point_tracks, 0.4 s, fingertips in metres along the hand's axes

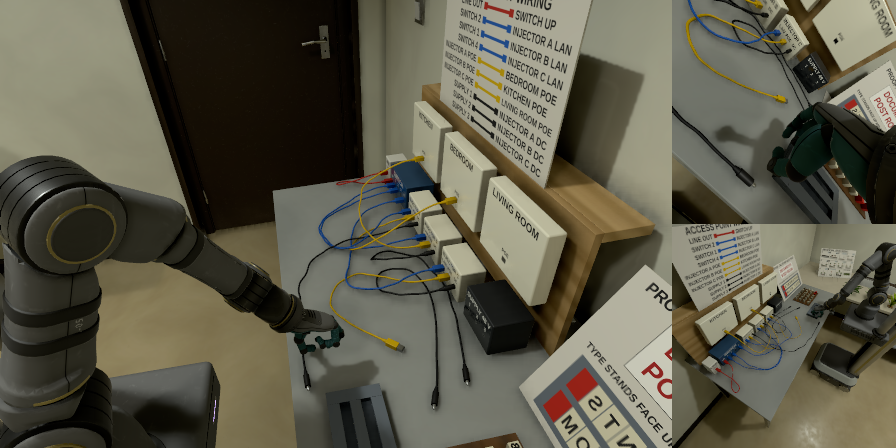R -28 234 774, 6 86 51, 97 -17 17, 9, tips 14 24 91, 15 54 92, 5 37 62. Base. Camera 1455, -7 -81 -58
0: (314.7, 300.2, 0.713)
1: (312.6, 351.1, 0.772)
2: (327.7, 347.7, 0.777)
3 thumb: (0.014, 0.024, 0.091)
4 index: (0.015, 0.054, 0.092)
5 middle: (0.005, 0.037, 0.062)
base: (0.000, 0.000, 0.000)

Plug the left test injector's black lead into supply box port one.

0: (297.2, 305.8, 0.710)
1: (297.8, 358.1, 0.766)
2: (313.1, 355.9, 0.768)
3 thumb: (0.015, 0.025, 0.090)
5 middle: (0.005, 0.037, 0.063)
